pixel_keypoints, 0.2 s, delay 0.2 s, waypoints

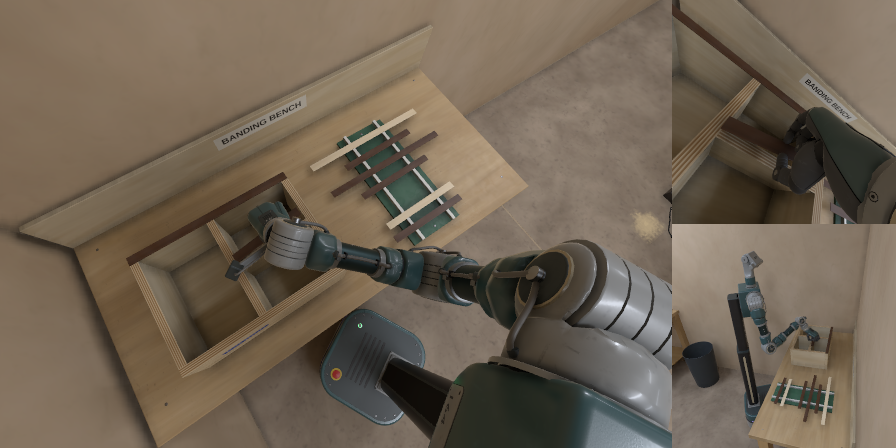R -160 24 709, -5 33 94, -57 -78 25, 8, tips 17 31 107, 18 62 108, 6 45 64, -10 43 57, -22 41 51. Base. Camera 1645, 4 -32 -95

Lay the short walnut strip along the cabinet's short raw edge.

R425488504436521503432511501t500505497i501495498m500500500r500500501l500500500 B500500500
